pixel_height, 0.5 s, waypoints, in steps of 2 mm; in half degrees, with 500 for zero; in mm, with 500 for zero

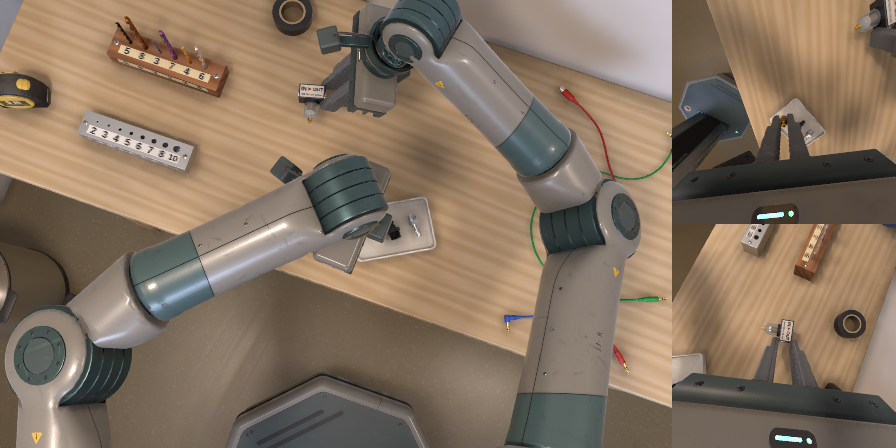R 2 923 328, -38 93 2, 6 1 100, 21. L 41 910 124, 9 100 0, 38 -3 92, 13. Camera 1836, 1 99 15, 100 -1 0

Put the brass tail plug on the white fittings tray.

R330092456501501499479 L365235459500499511487
